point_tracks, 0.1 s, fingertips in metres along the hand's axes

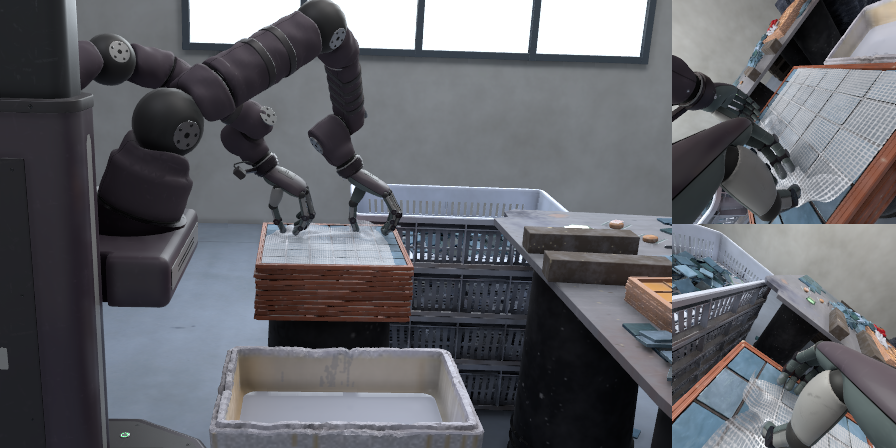R 83 9 1771, -3 95 30, 100 2 5, 51, tips 15 8 139, 21 74 140, 4 75 140, -13 75 136, -27 78 120. L -108 11 1751, 2 91 42, -98 -6 18, 15, tips 15 -24 139, 21 -55 140, 4 -54 140, -12 -50 136, -27 -52 121. Camera 1100, 3 -96 -26
0: (371.9, 178.0, 1.735)
1: (354.7, 226.5, 1.769)
2: (384.2, 227.0, 1.773)
3 thumb: (0.015, 0.008, 0.139)
4 index: (0.021, 0.074, 0.140)
5 middle: (0.004, 0.075, 0.140)
6 ring: (-0.013, 0.075, 0.136)
7 little: (-0.027, 0.078, 0.120)
10: (287.0, 180.4, 1.701)
11: (282.4, 227.1, 1.755)
12: (296.7, 228.0, 1.748)
13 thumb: (0.015, -0.024, 0.139)
14 index: (0.021, -0.055, 0.140)
15 middle: (0.004, -0.054, 0.140)
16 ring: (-0.012, -0.050, 0.136)
17 little: (-0.027, -0.052, 0.121)

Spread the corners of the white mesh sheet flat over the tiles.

0: (371.8, 169.2, 1.736)
1: (354.0, 217.7, 1.769)
2: (383.5, 218.6, 1.773)
3 thumb: (0.015, 0.009, 0.139)
4 index: (0.021, 0.075, 0.141)
6 ring: (-0.012, 0.075, 0.136)
10: (285.6, 170.4, 1.704)
11: (278.3, 217.7, 1.755)
12: (295.4, 218.7, 1.750)
13 thumb: (0.015, -0.021, 0.139)
14 index: (0.021, -0.062, 0.140)
15 middle: (0.004, -0.063, 0.140)
16 ring: (-0.012, -0.062, 0.136)
17 little: (-0.027, -0.063, 0.121)
